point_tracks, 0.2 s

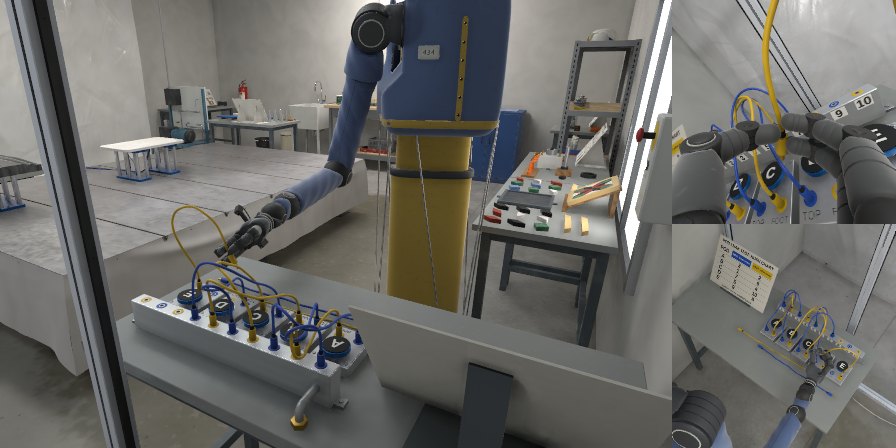R -273 76 1096, -32 39 -86, -73 48 49, 2, tips 0 -15 159, 15 6 160, -15 13 160. Base. Camera 605, 0 -94 -34
0: (249.7, 233.5, 1.199)
1: (229.2, 251.3, 1.090)
2: (223.9, 255.1, 1.101)
3: (0.000, -0.015, 0.159)
4: (0.015, 0.006, 0.160)
5: (-0.015, 0.013, 0.160)
base: (0.000, 0.000, 0.000)

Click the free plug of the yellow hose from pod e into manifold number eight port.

0: (235.9, 238.2, 1.173)
1: (213.0, 256.1, 1.064)
2: (207.3, 258.6, 1.073)
3: (0.000, -0.007, 0.154)
4: (0.015, -0.001, 0.156)
5: (-0.015, 0.005, 0.157)
